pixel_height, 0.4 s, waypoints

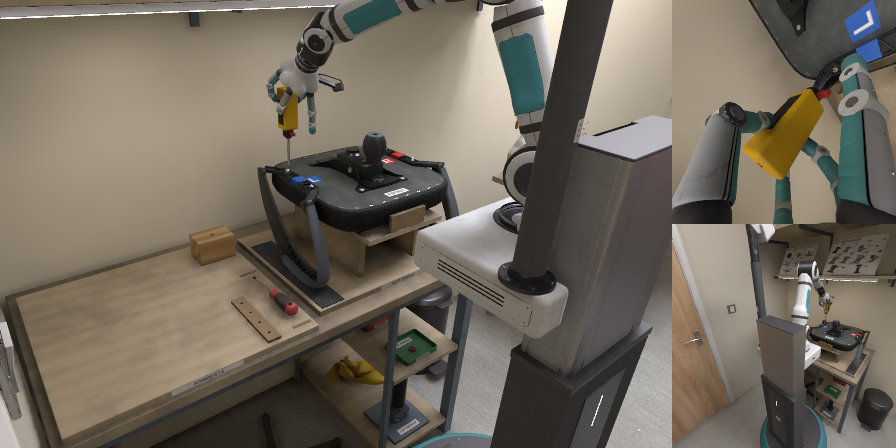R -121 338 1332, -38 75 55, -81 3 -59, 40, tips 0 -30 145, 96 -31 142, 16 21 146, -17 21 146, -89 -29 145. Base. Camera 791, 1 46 89, 100 -2 0

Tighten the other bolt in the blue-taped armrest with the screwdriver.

R286105444500500500485t501531480i500500500m499476490r503477490l500500499
